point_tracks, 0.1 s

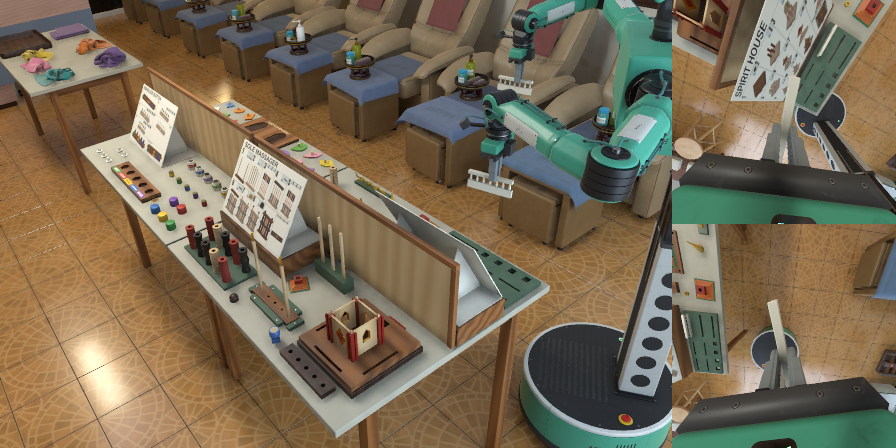R 670 -535 2188, 6 82 56, 60 -48 64, 11. L 435 -133 1634, 7 82 56, 59 -49 64, 11. Base. Camera 2166, -7 -82 -57
0: (521.0, 45.2, 2.120)
1: (515.6, 79.0, 2.178)
2: (519.0, 76.2, 2.198)
10: (497.2, 135.0, 1.567)
11: (495.8, 172.2, 1.644)
12: (491.0, 177.1, 1.624)
base: (0.000, 0.000, 0.000)

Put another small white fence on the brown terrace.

0: (522.7, 44.8, 2.111)
1: (517.3, 78.5, 2.171)
2: (520.2, 76.1, 2.188)
10: (499.1, 136.3, 1.559)
11: (497.1, 173.8, 1.636)
12: (493.0, 178.1, 1.619)
base: (-0.023, 0.035, -0.003)
